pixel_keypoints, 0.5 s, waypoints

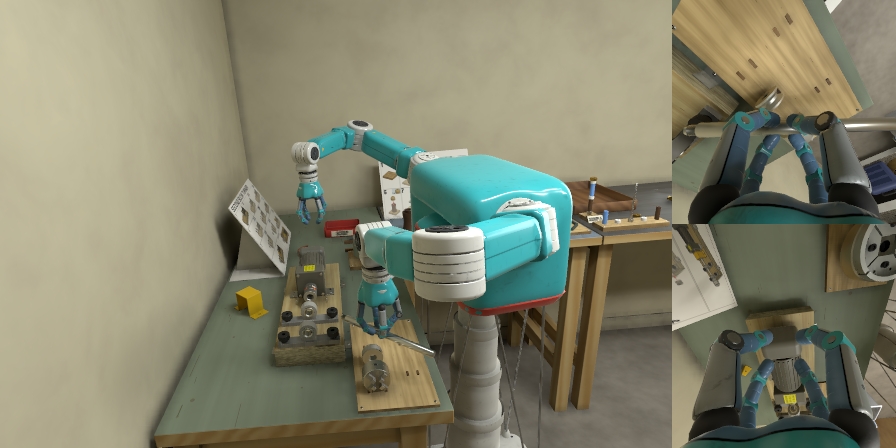R -75 -17 1365, 9 94 33, 62 21 -76, 38, tips 0 -26 123, 26 0 123, 0 26 123, -26 0 123. L 95 230 920, 8 94 33, 99 -11 8, 16, tips 0 13 121, 15 0 121, 0 -16 122, -16 0 122. Base. Camera 634, -8 -94 -33

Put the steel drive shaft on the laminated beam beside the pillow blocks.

R472437500472489497480493503t500500500i500500500m500500500r500500500 L512599458518670468513679452t500474481i464500469m500538468r538500467 B500500500
